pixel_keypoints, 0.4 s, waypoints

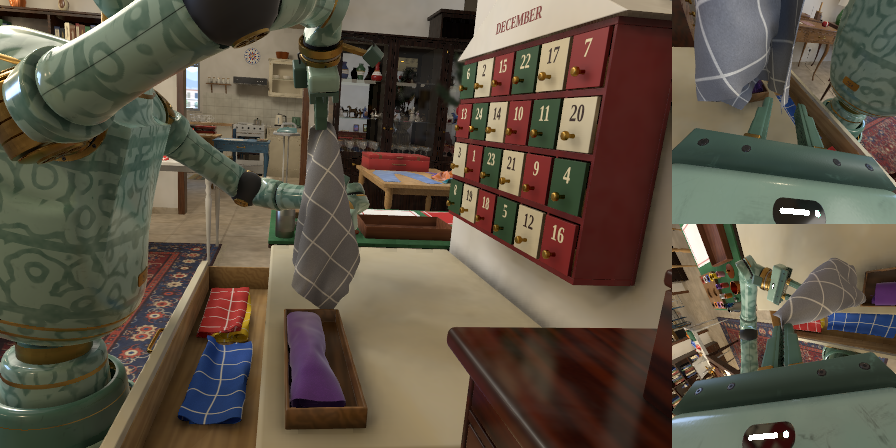R -27 -184 859, -3 66 75, 13 74 -66, 4. L -52 32 1001, -42 43 -80, -90 -14 41, 32. Base. Camera 1118, 6 -98 -21

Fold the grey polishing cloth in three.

R484253500483338502485352498 L494494481457528480479533479 B500500500
